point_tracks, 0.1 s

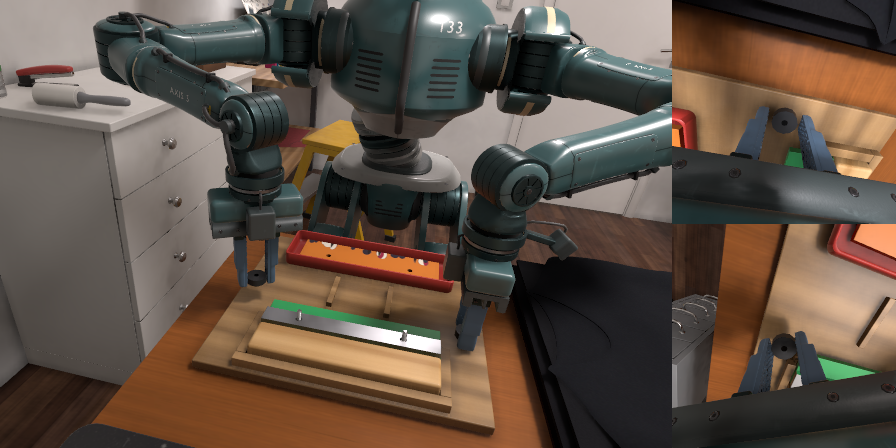R -108 67 600, -7 88 46, 94 -9 32, 26. L 168 135 572, -8 88 46, -20 44 -88, 35. Base. Camera 400, 8 -88 -46
0: (254.4, 191.5, 0.545)
1: (238.1, 275.2, 0.593)
2: (272.0, 270.8, 0.608)
10: (487.7, 247.9, 0.517)
11: (466.3, 342.1, 0.548)
12: (464.1, 314.8, 0.596)
base: (0.000, 0.000, 0.000)

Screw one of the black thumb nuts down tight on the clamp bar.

0: (272.9, 186.2, 0.511)
1: (256.0, 275.8, 0.559)
2: (287.6, 270.0, 0.575)
10: (487.9, 248.1, 0.516)
11: (466.5, 342.3, 0.548)
12: (464.2, 314.9, 0.596)
